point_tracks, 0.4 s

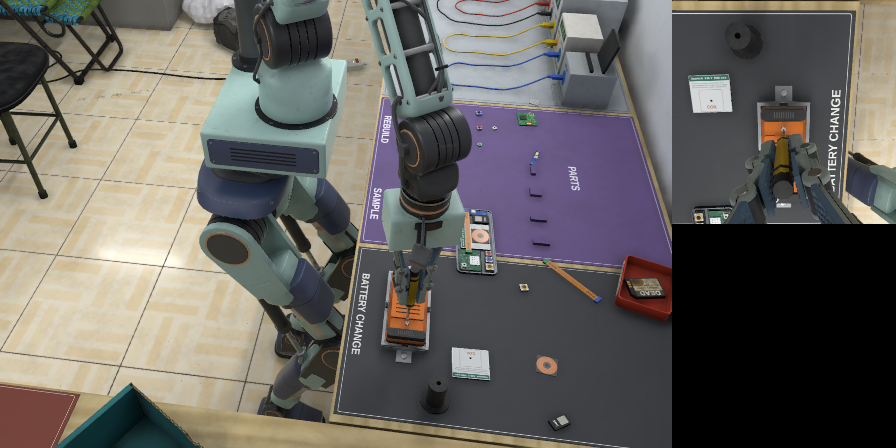R 111 97 945, 0 69 72, -99 9 -9, 13. Base. Camera 856, 0 -70 -72
0: (418.7, 233.2, 0.858)
1: (421.8, 287.7, 0.946)
2: (399.4, 289.9, 0.943)
base: (0.000, 0.000, 0.000)

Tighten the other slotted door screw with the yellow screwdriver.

0: (418.3, 235.7, 0.862)
1: (416.9, 290.1, 0.949)
2: (403.7, 291.5, 0.947)
